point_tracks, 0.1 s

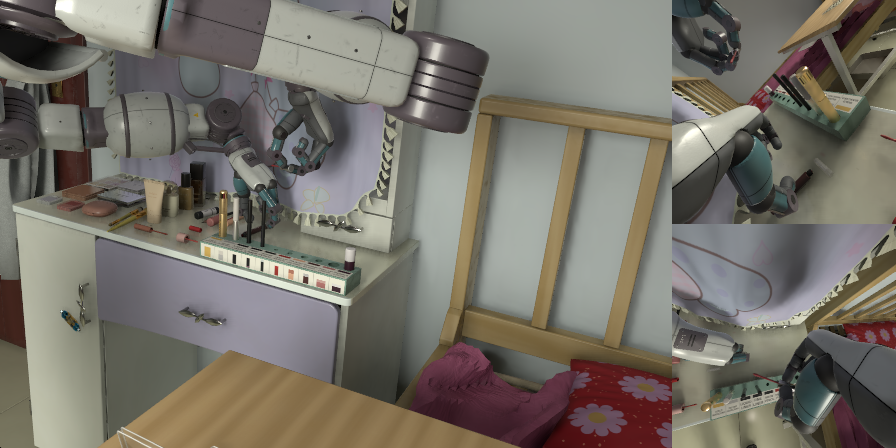R -100 -104 1349, -51 85 10, 76 39 52, 0, tips 24 44 133, 27 70 135, 9 56 78. L -169 -1 1536, 10 93 34, -71 -17 68, 32, tips 23 -22 138, 23 -94 140, 8 -54 93. Base. Camera 551, 8 -94 -33
0: (315.1, 117.7, 1.337)
1: (280.4, 168.3, 1.344)
2: (288.5, 172.6, 1.354)
3: (0.024, 0.044, 0.133)
4: (0.027, 0.070, 0.135)
5: (0.009, 0.056, 0.078)
10: (252.2, 171.4, 1.495)
11: (252.7, 220.5, 1.554)
12: (267.4, 224.5, 1.518)
13: (0.023, -0.022, 0.138)
14: (0.023, -0.094, 0.140)
15: (0.008, -0.054, 0.093)
base: (0.000, 0.000, 0.000)

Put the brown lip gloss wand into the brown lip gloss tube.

0: (315.1, 117.7, 1.337)
1: (280.4, 168.3, 1.344)
2: (288.5, 172.7, 1.354)
3: (0.026, 0.051, 0.130)
4: (0.028, 0.063, 0.131)
10: (253.2, 170.7, 1.502)
11: (252.7, 220.1, 1.556)
12: (264.6, 223.3, 1.532)
13: (0.024, -0.033, 0.133)
14: (0.025, -0.085, 0.135)
15: (0.009, -0.054, 0.093)
